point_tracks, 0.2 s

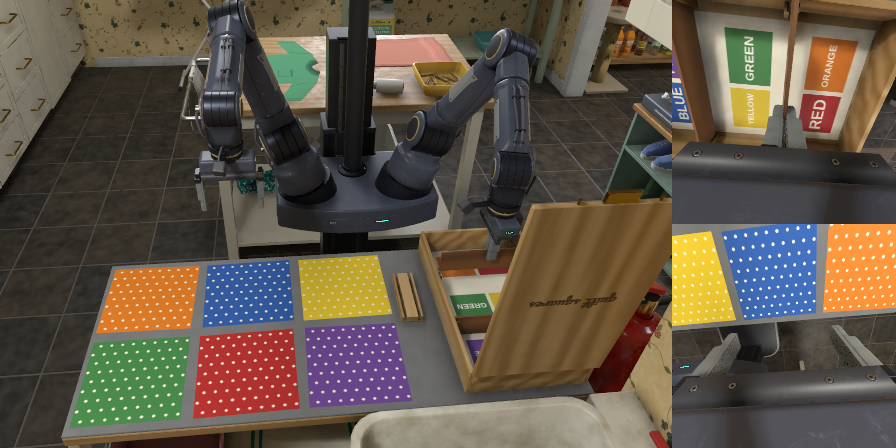R -223 -46 1218, -2 78 62, -99 5 -9, 110. L 349 66 1271, -2 78 62, -11 -62 77, 3. Base. Camera 946, 2 -78 -62
0: (226.1, 154.3, 1.143)
1: (262.0, 200.5, 1.224)
2: (201.1, 203.4, 1.212)
10: (500.8, 210.0, 1.196)
11: (488.2, 249.0, 1.280)
12: (491.4, 255.7, 1.262)
base: (0.000, 0.000, 0.000)

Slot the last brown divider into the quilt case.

0: (226.1, 154.2, 1.143)
1: (262.0, 200.4, 1.224)
2: (201.2, 203.3, 1.212)
10: (500.1, 212.2, 1.200)
11: (487.7, 251.3, 1.282)
12: (490.6, 257.2, 1.267)
